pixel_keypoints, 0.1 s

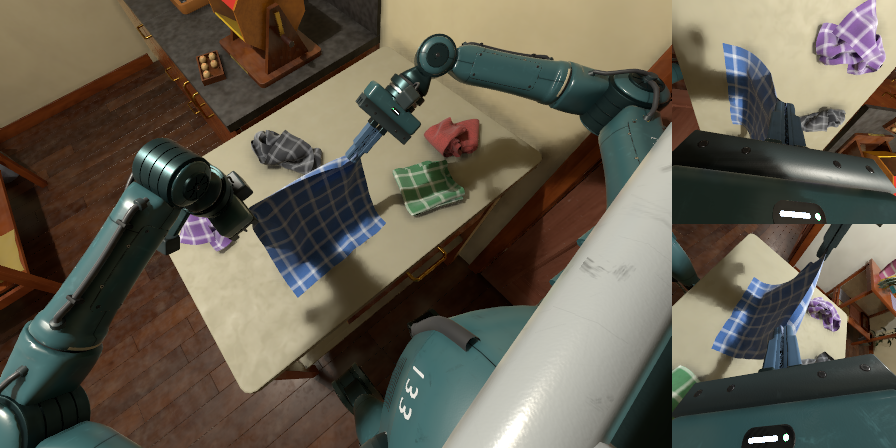R 34 -133 598, -62 69 37, -78 -50 -39, 2. L -160 -14 552, 10 20 97, -63 -74 22, 2. Base. Camera 1505, -9 -43 -90

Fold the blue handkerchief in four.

R554315524517397524506385521 L375451530402472525410488524 B500500500
